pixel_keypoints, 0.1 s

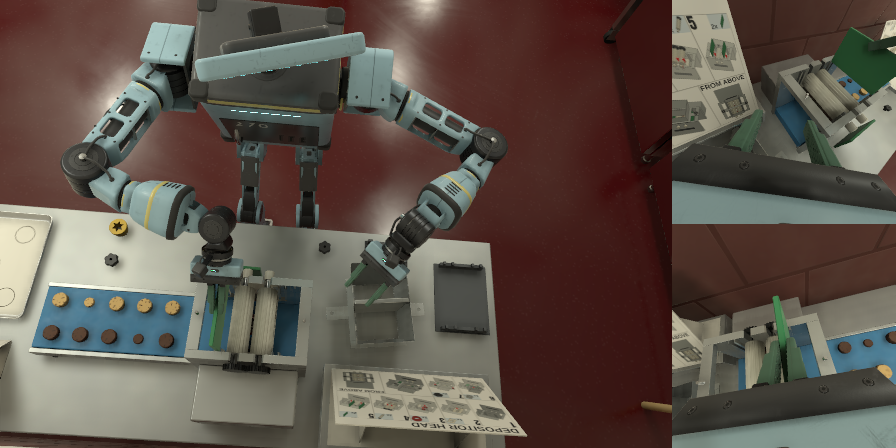R -279 196 1171, -9 94 33, -100 -8 -3, 10. L 58 166 1222, -62 75 25, -71 -66 23, 58. Base. Camera 1506, 7 -40 -91

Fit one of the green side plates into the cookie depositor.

R381554502385625501376624502 L554546500 B500500500
